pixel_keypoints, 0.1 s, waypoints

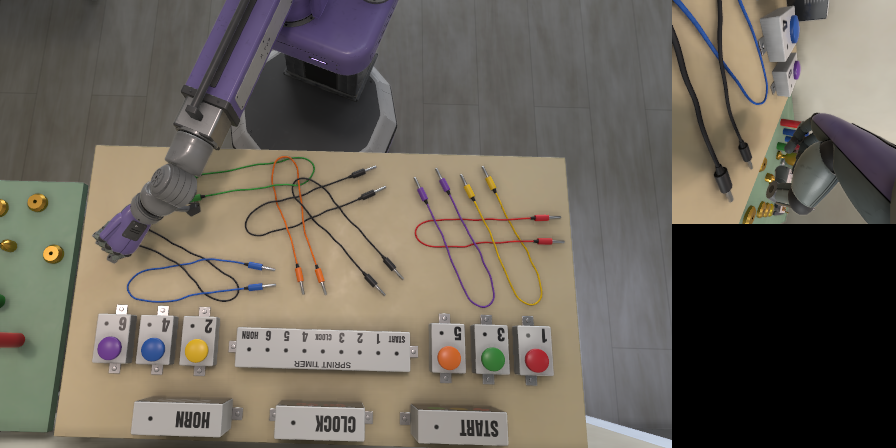R -472 23 1075, -72 -7 69, -30 93 -22, 7, tips 18 29 104, 18 66 105, 6 36 87, -9 31 78, -19 32 70. Base. Camera 1120, 0 -23 -97

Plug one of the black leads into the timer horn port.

R308527529287509529281530528t500500500i500500501m500500500r500500499l500500501
